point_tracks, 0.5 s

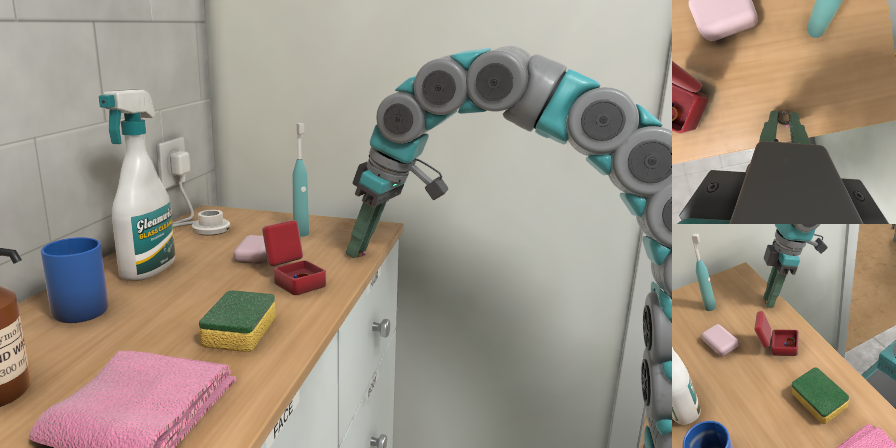R 35 36 985, -30 83 47, 55 -26 80, 17. Camera 1193, 0 -95 -31
0: (381.6, 181.3, 0.928)
1: (350.7, 249.0, 0.970)
2: (362.7, 242.4, 1.000)

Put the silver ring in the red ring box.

0: (372.2, 158.8, 0.895)
1: (345.3, 226.6, 0.952)
2: (354.0, 223.6, 0.966)
